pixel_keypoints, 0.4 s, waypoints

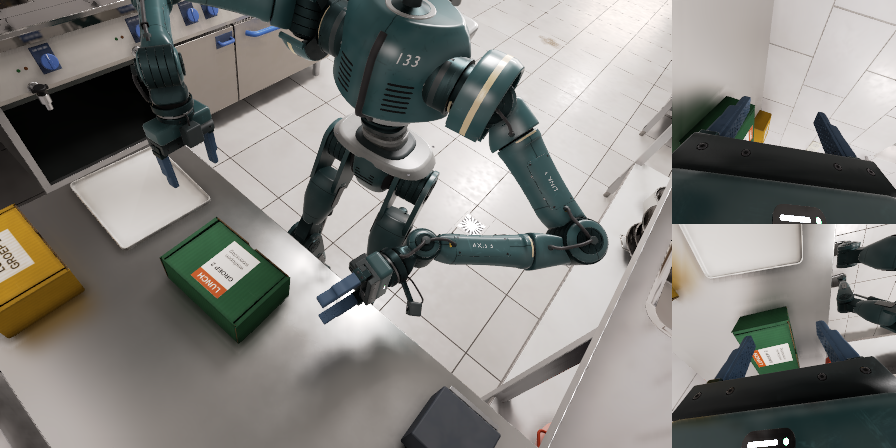R -282 -110 795, -1 67 74, 63 -57 53, 86. L -17 145 692, -83 48 -27, 0 -48 -88, 90. Base. Camera 806, 13 -59 -79

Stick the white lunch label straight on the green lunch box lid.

R325305513319407511365367513 L545570501489608501490636501 B500500500
